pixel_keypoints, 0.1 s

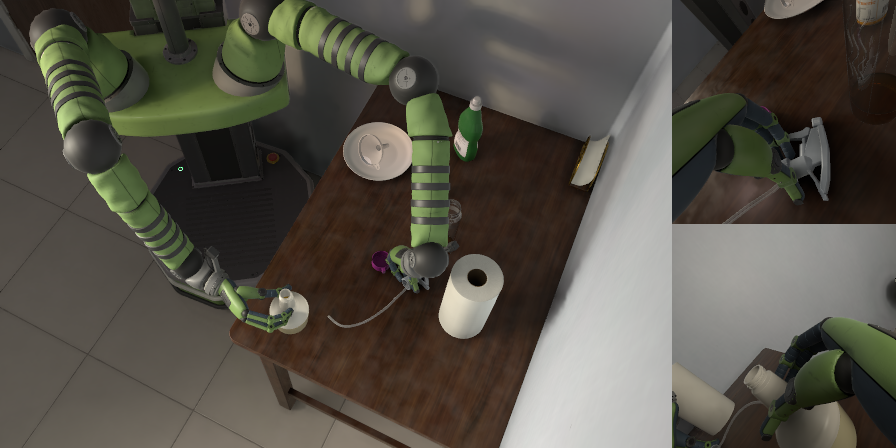R -115 179 1487, 96 4 26, 11 84 -54, 47, tips 15 6 146, 23 68 144, 6 67 144. L 182 142 1596, 16 61 77, 58 58 -58, 33, tips 15 -17 147, 23 -65 144, 6 -65 144. Camera 1487, -3 -49 -87

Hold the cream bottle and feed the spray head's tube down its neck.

R397613500448597499450632501t500500500i500496500m500503500 L568543500578593501566575499t500499500i500499500m500501499
